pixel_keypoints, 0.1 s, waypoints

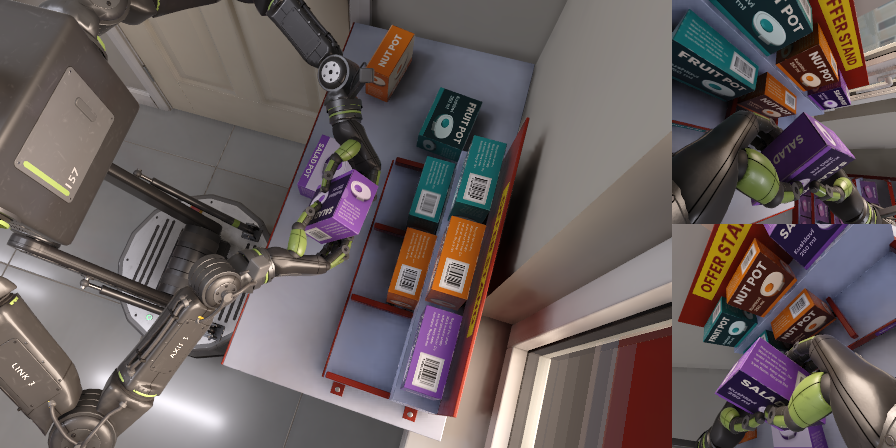R -8 -6 892, 46 -78 42, 74 60 30, 54, tips 15 13 125, 21 81 126, 4 83 125, -13 80 122, -28 82 109. L 11 -49 914, -44 86 -26, -80 -51 -30, 50, tips 15 -13 125, 21 -79 126, 4 -78 125, -12 -77 121, -27 -76 109. Base. Camera 1030, -6 -33 -94

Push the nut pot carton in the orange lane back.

R460580501482478504507508499t501512499i500495500m500498500r500497500l500498500 L534374500492445502517470497t500485498i500508498m500505499r500502500l500501500 B500500500
